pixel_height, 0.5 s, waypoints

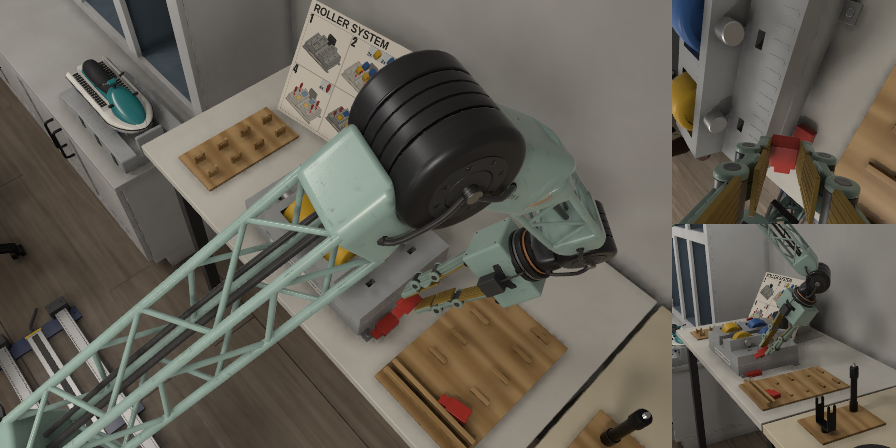R 186 980 509, -60 80 10, 66 56 -50, 29. Camera 1092, 2 82 57, 100 -2 0

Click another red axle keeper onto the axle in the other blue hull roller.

R426261145571449487490
